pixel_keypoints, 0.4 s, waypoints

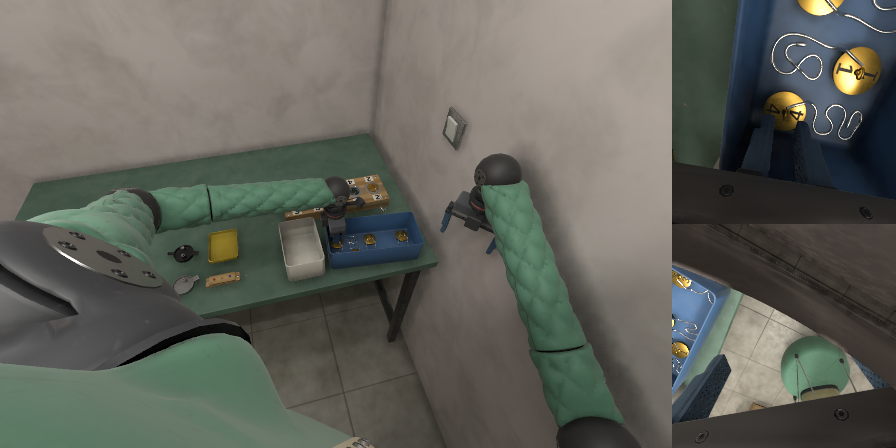R 333 35 826, 0 65 76, 82 44 -38, 110. L -2 43 1084, 0 65 76, 16 75 -64, 20. Camera 899, 0 -65 -76

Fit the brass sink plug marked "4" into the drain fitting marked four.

R645470499605502499654537499 L498487513499530513497516512
